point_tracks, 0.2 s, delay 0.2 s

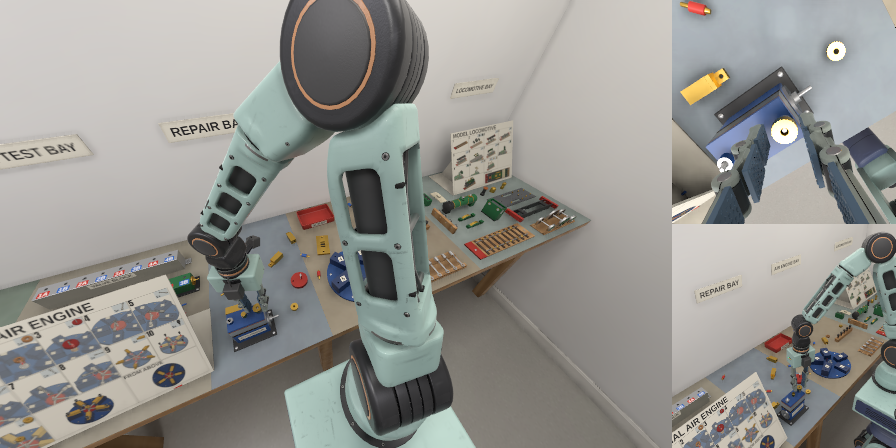R -215 215 597, -1 71 71, 100 -4 5, 32. Base. Camera 714, 0 -71 -71
0: (241.3, 279.8, 0.512)
1: (244.3, 304.1, 0.596)
2: (264.2, 303.1, 0.598)
base: (0.000, 0.000, 0.000)

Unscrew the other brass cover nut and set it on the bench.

0: (241.3, 279.8, 0.514)
1: (249.4, 297.1, 0.612)
2: (259.8, 310.4, 0.585)
